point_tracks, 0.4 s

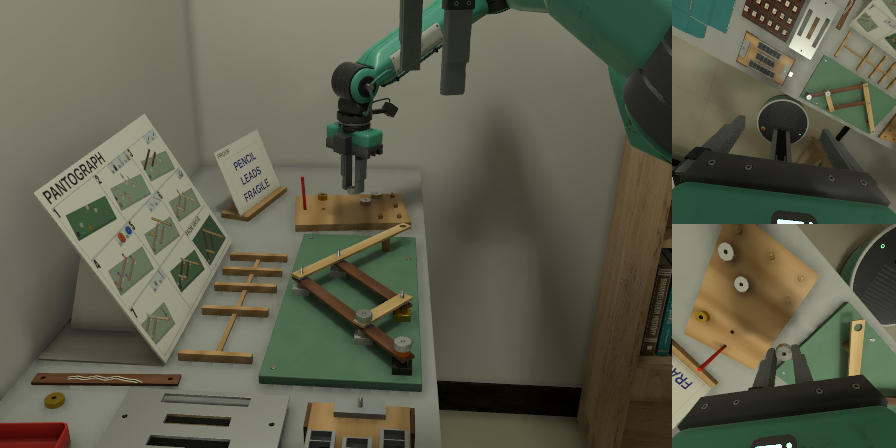R 35 -79 1374, -1 91 41, 73 28 -62, 23. L 91 -150 654, 1 92 40, -21 -39 90, 110. Base. Camera 1361, 0 -92 -40
0: (353.3, 126.7, 1.325)
1: (344.5, 181.4, 1.387)
2: (360.2, 186.6, 1.361)
10: (435.1, -67.0, 0.607)
11: (407.8, 56.8, 0.713)
12: (453.8, 81.2, 0.596)
base: (0.000, 0.000, 0.000)

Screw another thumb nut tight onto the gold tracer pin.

0: (364.4, 139.5, 1.233)
1: (358.5, 199.6, 1.286)
2: (367.7, 201.7, 1.277)
10: (434.9, -67.1, 0.607)
11: (407.6, 56.7, 0.713)
12: (453.5, 81.2, 0.596)
